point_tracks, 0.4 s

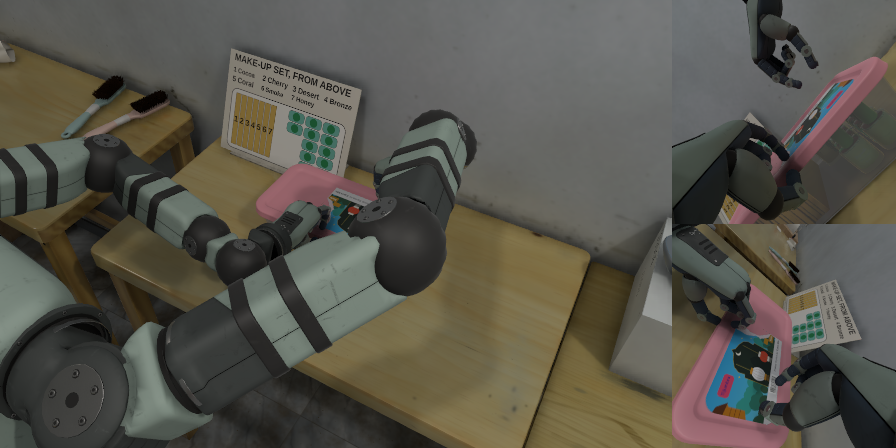R 87 -31 957, 1 70 71, -55 -59 59, 13, tips 13 21 105, 13 57 106, 5 37 62, -8 34 55. L -28 15 994, 29 24 93, -42 90 -10, 7, tips 16 -25 91, 17 -51 92, 5 -38 53, -8 -36 47. Base. Camera 795, -1 -70 -71
0: (393.5, 144.5, 0.871)
1: (395.1, 209.8, 0.947)
2: (382.8, 198.2, 0.966)
3: (0.013, 0.021, 0.105)
4: (0.013, 0.057, 0.106)
5: (0.005, 0.037, 0.062)
6: (-0.008, 0.034, 0.055)
10: (292.1, 214.0, 0.883)
11: (314.6, 239.4, 0.992)
12: (321.5, 224.7, 0.995)
13: (0.016, -0.025, 0.091)
14: (0.017, -0.051, 0.092)
15: (0.005, -0.038, 0.053)
16: (-0.008, -0.036, 0.047)
base: (0.000, 0.000, 0.000)

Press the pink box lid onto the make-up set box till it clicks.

0: (364.5, 136.4, 0.891)
1: (368.3, 200.8, 0.967)
2: (356.8, 189.6, 0.986)
10: (292.1, 215.0, 0.885)
11: (315.3, 238.4, 0.995)
12: (320.4, 227.7, 0.997)
13: (0.017, -0.036, 0.086)
14: (0.018, -0.039, 0.085)
16: (-0.008, -0.036, 0.046)
